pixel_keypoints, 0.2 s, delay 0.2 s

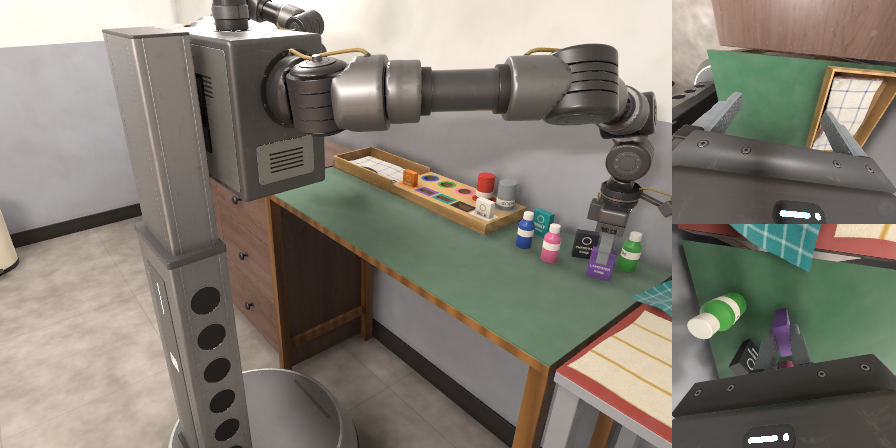R 545 64 969, 2 90 45, -56 38 -73, 17. L -69 -301 1465, 2 90 44, 88 -22 41, 110. Base. Camera 547, -2 -90 -44

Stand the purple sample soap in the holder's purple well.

R782444485769522484766531488
